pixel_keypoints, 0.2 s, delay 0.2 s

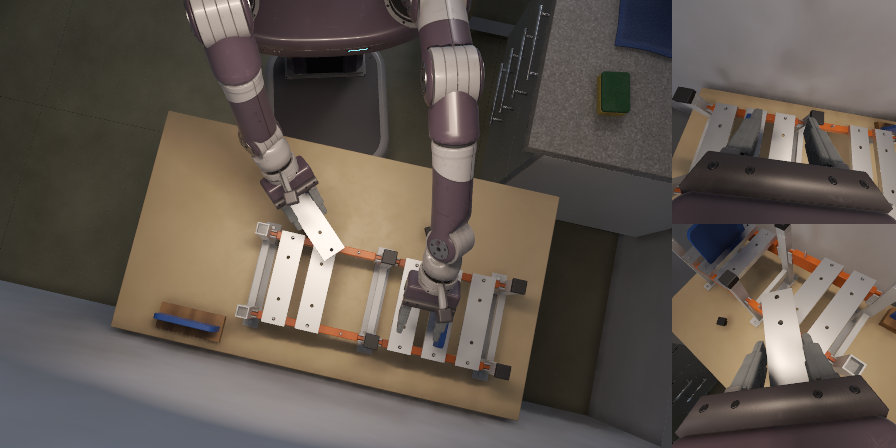R -56 -19 1317, 36 63 69, -83 55 -7, 49. L 157 198 1238, -16 76 63, -97 -22 2, 59. Base. Camera 1522, 0 -13 -99

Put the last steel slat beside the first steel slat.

R447424500483472499458496500 L596587499560646500600660499 B579565500
